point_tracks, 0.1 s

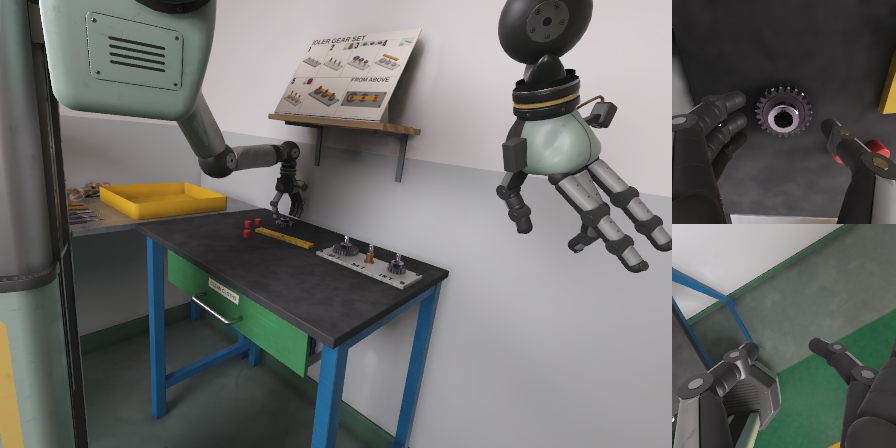R 262 8 426, 28 86 42, 41 28 -87, 50, tips 0 -35 145, 23 102 129, 0 33 147, -23 103 129. L -191 -37 1311, -9 96 26, -65 14 -74, 74, tips 0 47 145, 23 -45 147, 0 -45 146, -23 -46 147. Base. Camera 1153, 11 -96 -25
0: (545.2, 134.7, 0.376)
1: (523.2, 221.4, 0.456)
2: (576.8, 238.3, 0.396)
3: (0.000, -0.035, 0.145)
4: (0.023, 0.102, 0.129)
5: (0.000, 0.033, 0.147)
6: (-0.023, 0.103, 0.129)
10: (286.5, 181.8, 1.280)
11: (275.0, 214.7, 1.275)
12: (293.9, 211.8, 1.346)
13: (0.000, 0.047, 0.145)
14: (0.023, -0.045, 0.147)
15: (0.000, -0.045, 0.146)
16: (-0.023, -0.046, 0.147)
base: (0.000, 0.000, 0.000)

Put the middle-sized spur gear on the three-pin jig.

0: (545.1, 134.7, 0.376)
1: (523.0, 221.3, 0.456)
2: (576.9, 238.3, 0.396)
3: (0.000, -0.034, 0.145)
4: (0.023, 0.103, 0.129)
10: (286.3, 183.2, 1.282)
11: (274.7, 216.1, 1.277)
12: (293.9, 213.1, 1.348)
14: (0.023, -0.046, 0.147)
15: (0.000, -0.046, 0.146)
16: (-0.023, -0.045, 0.147)
